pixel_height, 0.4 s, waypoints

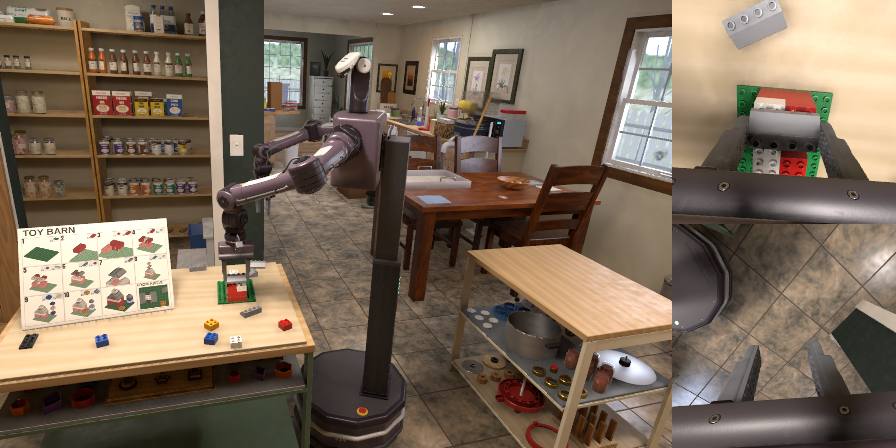R -312 666 2022, 0 100 0, -88 0 48, 44. L -298 682 1358, 0 100 0, -97 0 -26, 62. Base. Camera 789, 2 33 94, 100 -5 0

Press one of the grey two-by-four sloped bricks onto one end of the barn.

R262210123500500499500 L235277100500500500490 B500500500
